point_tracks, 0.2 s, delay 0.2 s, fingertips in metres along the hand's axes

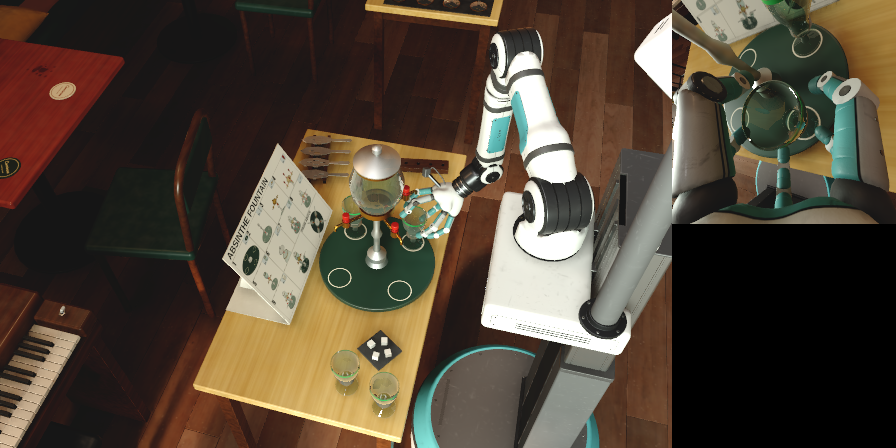R 236 -8 1912, -69 58 43, 68 32 66, 97, tips 0 -65 147, 54 -17 149, 30 42 147, -31 42 147, -54 -17 148. Base. Camera 1609, -5 -62 -78
0: (449.3, 195.3, 1.860)
1: (404.9, 213.5, 1.874)
2: (429.2, 226.5, 1.951)
3 thumb: (0.000, -0.065, 0.147)
4 index: (0.054, -0.017, 0.149)
5 middle: (0.030, 0.042, 0.147)
6 ring: (-0.031, 0.042, 0.147)
7 little: (-0.054, -0.017, 0.148)
base: (0.000, 0.000, 0.000)

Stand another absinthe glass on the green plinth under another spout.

0: (449.6, 195.3, 1.860)
1: (404.4, 213.1, 1.871)
2: (430.1, 226.9, 1.953)
4 index: (0.054, -0.017, 0.147)
5 middle: (0.034, 0.047, 0.146)
6 ring: (-0.034, 0.046, 0.146)
7 little: (-0.055, -0.018, 0.147)
